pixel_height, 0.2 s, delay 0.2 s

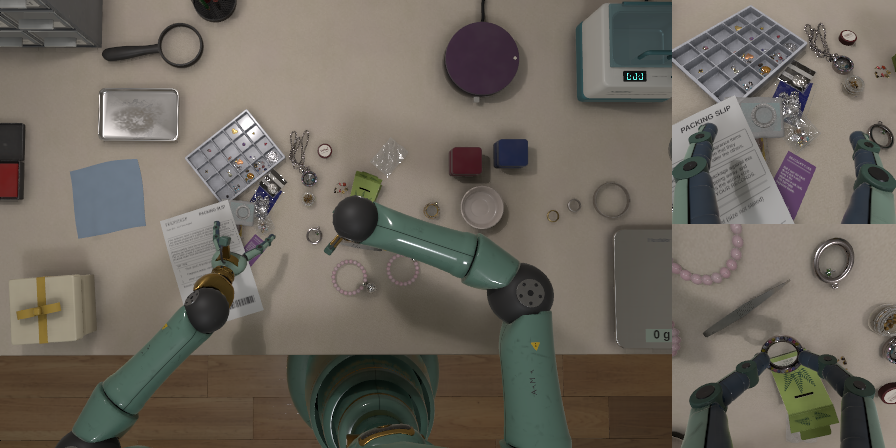R 35 876 35, 0 100 0, -80 0 60, 18, tips 0 -15 96, 0 14 96. L -154 859 20, 19 69 70, 97 -4 -23, 83, tips 0 50 96, 0 -49 97. Camera 924, 1 100 4, 100 -1 0

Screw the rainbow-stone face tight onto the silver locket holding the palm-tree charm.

R320226048500495500485t500511496i500483493 L236229065504490503499t500500500i500500500
